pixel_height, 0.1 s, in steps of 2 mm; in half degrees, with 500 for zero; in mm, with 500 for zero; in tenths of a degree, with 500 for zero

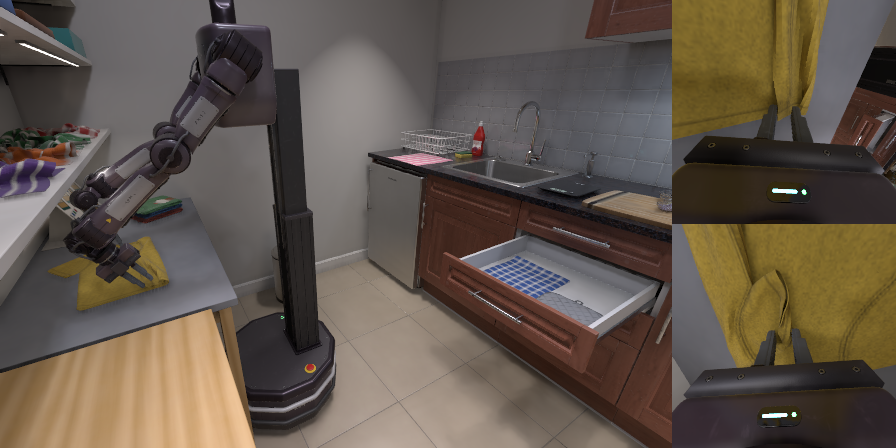R -835 543 1085, 20 97 14, -79 24 -56, 23. L -609 545 862, 44 85 30, 69 -53 49, 20. Base. Camera 1356, -1 39 92, 100 2 0

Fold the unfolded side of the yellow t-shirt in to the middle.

R114246410500500500503 L141279408500500500507
